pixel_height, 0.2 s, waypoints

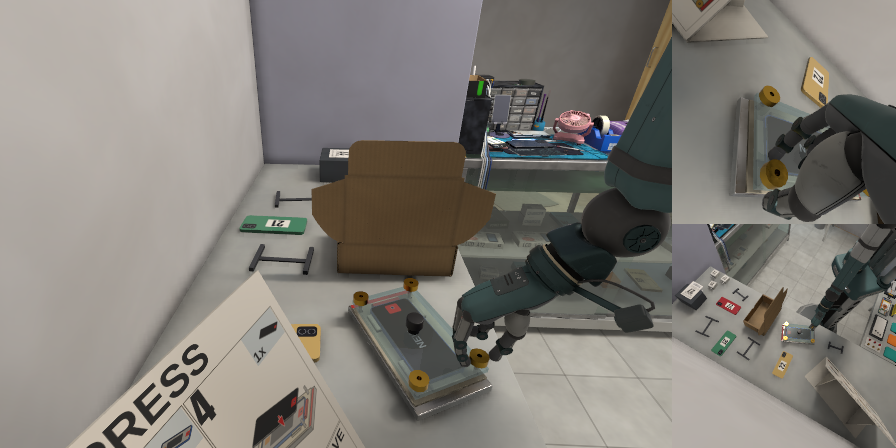R 198 399 356, 0 100 0, -99 0 15, 15, tips 8 26 125, 23 66 126, 6 45 71. Base. Camera 452, 0 49 87, 100 -1 0

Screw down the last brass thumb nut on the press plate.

R479354053500500500489t493509499i507491499m500500500 B500500500
